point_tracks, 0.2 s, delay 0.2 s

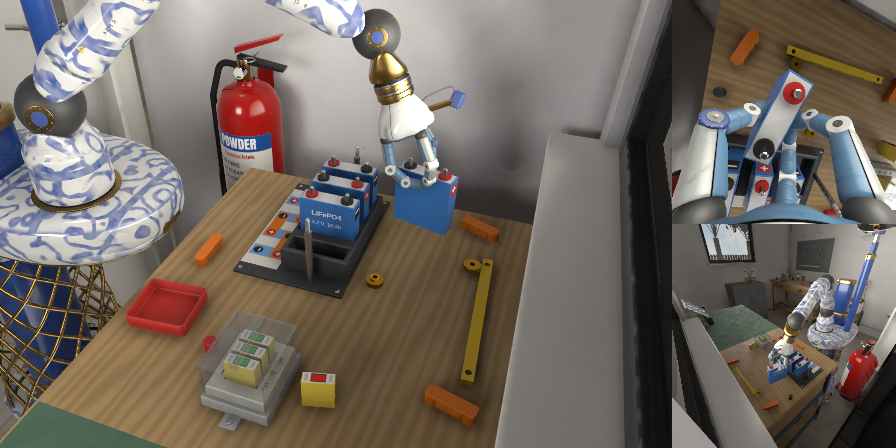R 148 -73 996, 35 85 38, -54 52 -67, 20, tips 0 -28 147, 6 11 141, -6 11 141. Base. Camera 692, 0 -80 -61
0: (401.5, 113.6, 0.950)
1: (428.5, 174.3, 1.010)
2: (418.2, 185.4, 0.983)
3: (0.000, -0.028, 0.147)
4: (0.006, 0.011, 0.141)
5: (-0.006, 0.011, 0.141)
base: (0.000, 0.000, 0.000)

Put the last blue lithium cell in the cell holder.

0: (366.0, 67.9, 0.882)
1: (395.6, 136.8, 0.939)
2: (389.0, 143.9, 0.921)
3: (0.000, 0.008, 0.127)
4: (-0.003, -0.013, 0.128)
5: (0.004, -0.012, 0.128)
